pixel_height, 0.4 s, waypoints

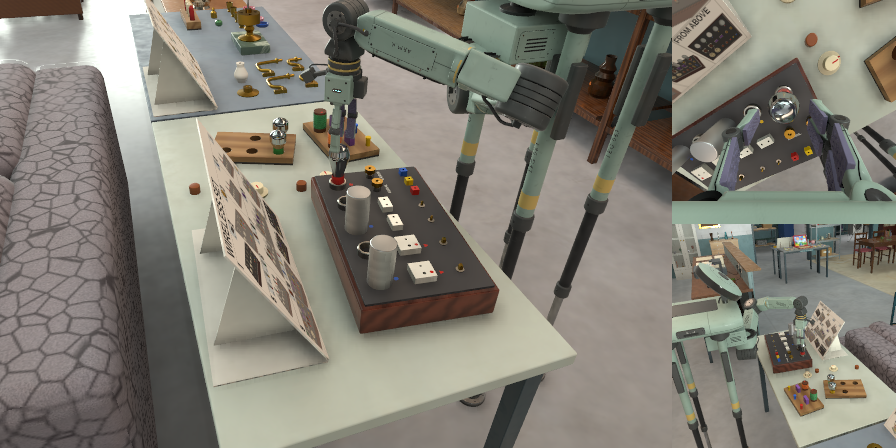R 27 535 1024, -1 100 0, 29 0 96, 62. Base. Camera 727, 2 60 80, 100 -3 0

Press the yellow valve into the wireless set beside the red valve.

R310103207501517499500 B500500500
